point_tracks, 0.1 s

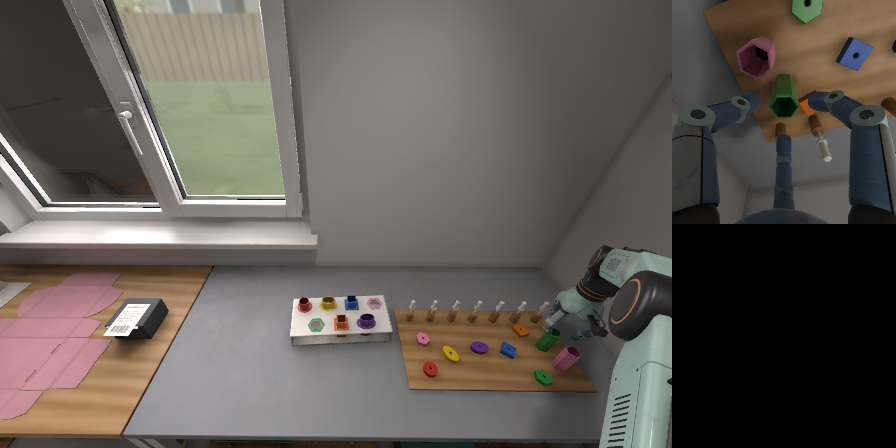R 651 301 744, -1 82 58, -69 -43 59, 55, tips 0 -36 147, 31 18 147, -31 18 147. Base. Camera 799, 0 -81 -58
0: (582.2, 299.9, 0.675)
1: (574.6, 335.2, 0.722)
2: (543.5, 317.9, 0.766)
3: (0.000, -0.036, 0.147)
4: (0.031, 0.018, 0.147)
5: (-0.031, 0.018, 0.147)
base: (0.000, 0.000, 0.000)

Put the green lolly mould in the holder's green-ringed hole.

0: (581.5, 300.5, 0.676)
1: (573.3, 335.2, 0.725)
2: (543.7, 318.7, 0.767)
3: (0.000, -0.033, 0.147)
4: (0.029, 0.016, 0.147)
5: (-0.028, 0.016, 0.147)
